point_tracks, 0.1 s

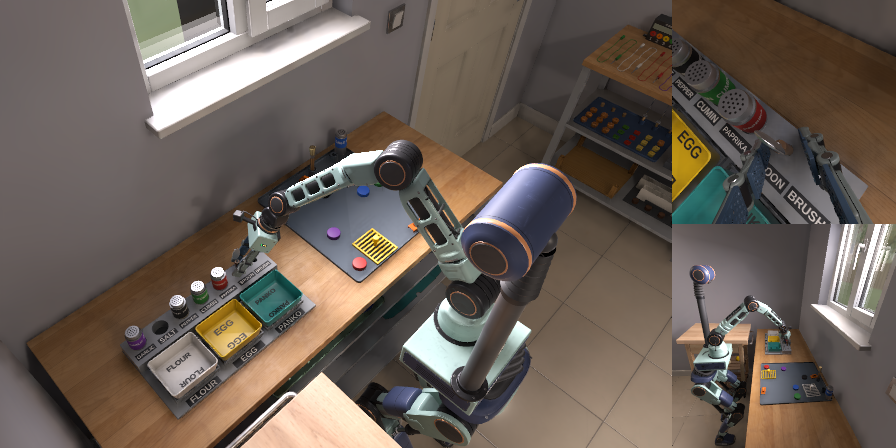R -285 117 1580, -54 62 57, -16 -74 65, 41. Base. Camera 1364, 4 -65 -76
0: (256.1, 238.3, 1.512)
1: (237.9, 271.3, 1.560)
2: (237.0, 255.1, 1.600)
base: (0.000, 0.000, 0.000)

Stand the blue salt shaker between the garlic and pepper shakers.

0: (256.8, 237.4, 1.509)
1: (238.5, 270.6, 1.558)
2: (237.6, 254.3, 1.598)
